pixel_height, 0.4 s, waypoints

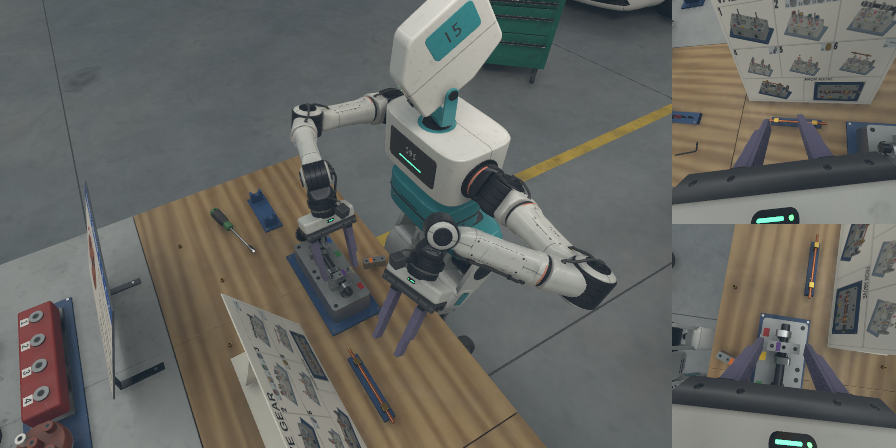R -34 885 665, 16 94 -30, -88 0 -48, 75. L 71 833 434, -37 82 -43, -66 10 75, 50. Base. Camera 1025, -4 73 68, 100 5 0

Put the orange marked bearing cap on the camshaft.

R337253197500501500500 B500500500
